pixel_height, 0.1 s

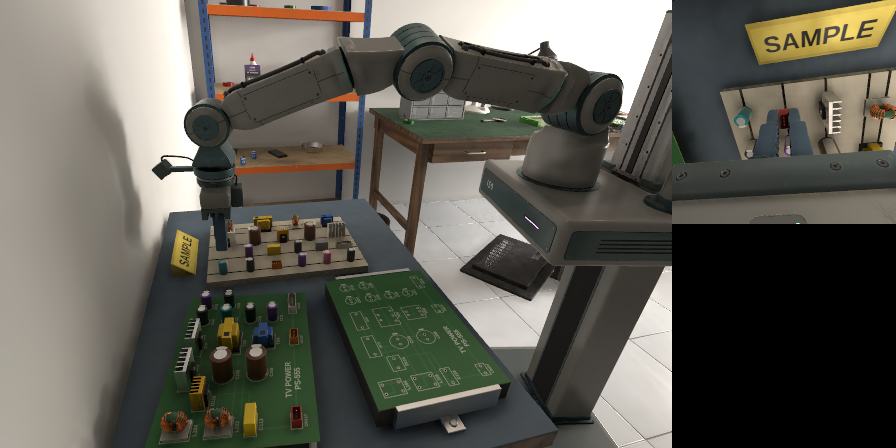R -201 371 639, -1 100 -1, -21 1 98, 10. Camera 423, 2 45 89, 100 -4 0

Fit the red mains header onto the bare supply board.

R233231086500517500490
